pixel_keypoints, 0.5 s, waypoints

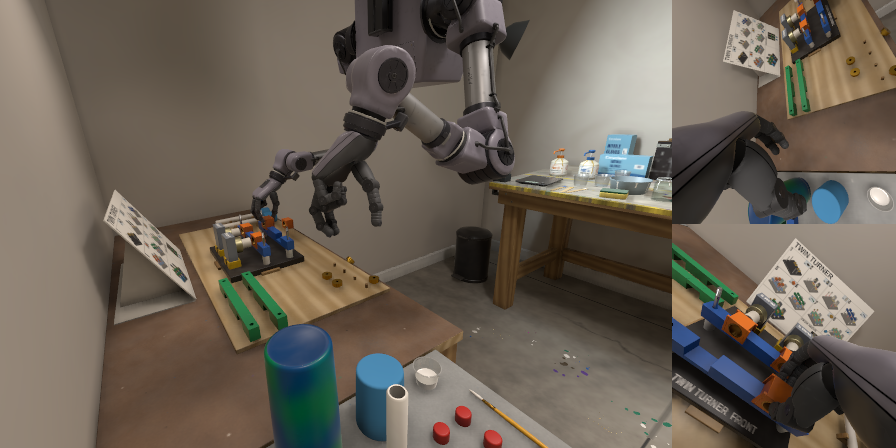R -249 -24 1173, 3 94 33, -84 20 -50, 26, tips 15 26 124, 22 68 125, 5 67 125, -12 43 57, -28 40 52. L 27 -1 520, 21 98 -3, 85 -20 -49, 65, tips 15 -7 125, 24 -86 125, 5 -87 125, -11 -40 66, -27 -37 60. Base. Camera 466, -5 -95 -32

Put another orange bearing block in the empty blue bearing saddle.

R429444505436491501428494506t501504499i500499500m500499499r500500499l500500500 L500390499540489497493506502t500500500i500500500m500499500r500500499l500500500 B500500500
